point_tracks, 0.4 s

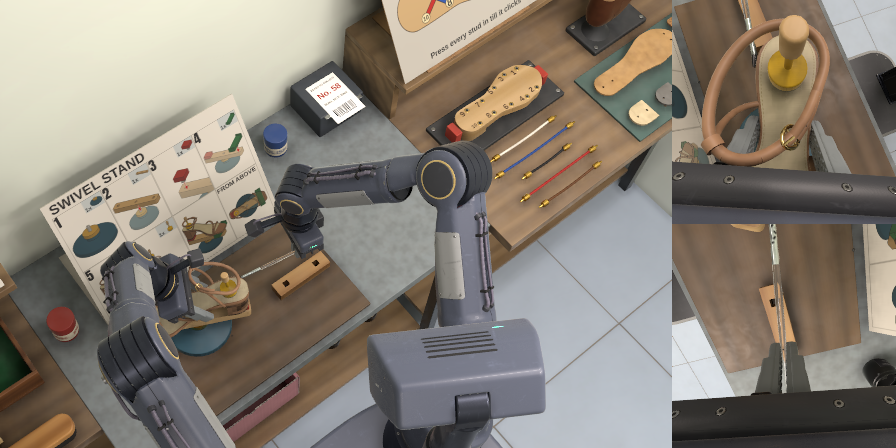R -72 47 1859, -4 48 88, -48 -78 40, 4. L -247 145 1804, 46 32 83, 23 86 -46, 50. Base. Camera 2590, 4 -48 -88
0: (297.8, 217.5, 1.754)
1: (300.4, 252.7, 1.854)
2: (294.5, 242.6, 1.864)
10: (163.6, 283.5, 1.705)
11: (205.4, 317.9, 1.788)
12: (199.3, 284.2, 1.820)
base: (0.000, 0.000, 0.000)

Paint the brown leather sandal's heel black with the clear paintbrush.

0: (304.6, 229.4, 1.742)
1: (306.3, 263.3, 1.843)
2: (302.1, 254.7, 1.852)
10: (163.4, 283.4, 1.706)
11: (204.5, 313.4, 1.794)
12: (199.8, 288.2, 1.818)
